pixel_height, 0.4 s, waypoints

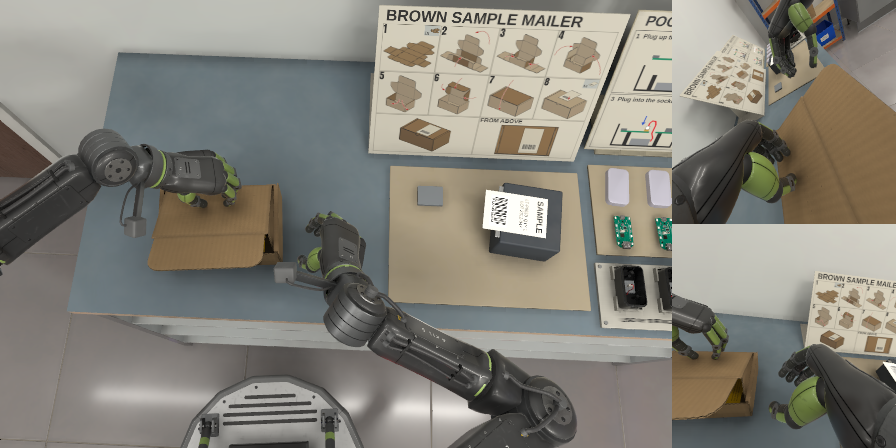R -46 855 242, -46 87 18, 32 -3 95, 37, tips 15 21 124, 21 73 125, 4 73 125, -13 73 122, -27 76 109. L -215 887 330, 1 100 0, -98 1 -20, 26, tips 14 -27 124, 21 -68 126, 4 -67 125, -12 -68 121, -27 -70 109. Base. Camera 1014, 0 95 31, 100 0 0

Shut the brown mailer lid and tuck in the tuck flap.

R288258169496477470500t500500500i500500500m500499500r500500500l500500500 L215208108500500500504t502504501i500500500m500500500r500500500l500500500 B500500500
